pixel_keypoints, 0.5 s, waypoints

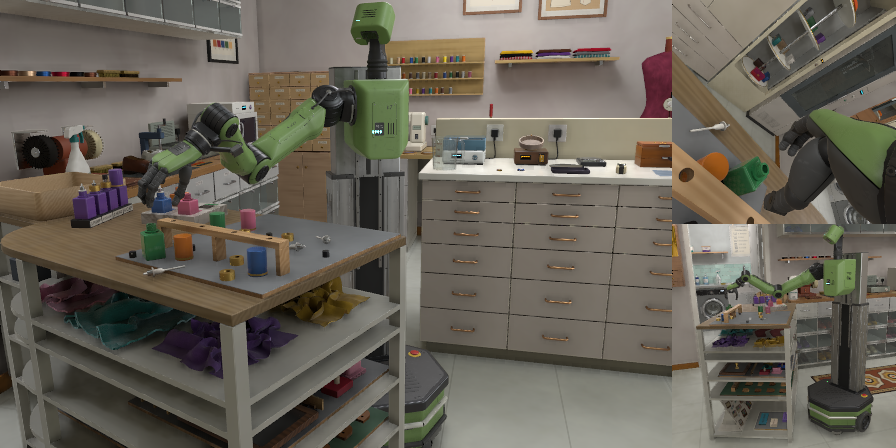R -387 -53 1271, -38 88 29, -56 3 -83, 60, tips 15 9 125, 24 83 125, 6 84 125, -10 40 65. Base. Camera 1260, -2 -97 -24

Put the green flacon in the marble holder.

R313397504334474492295478511t500499500i500502500m500502500r500500501 B500500500
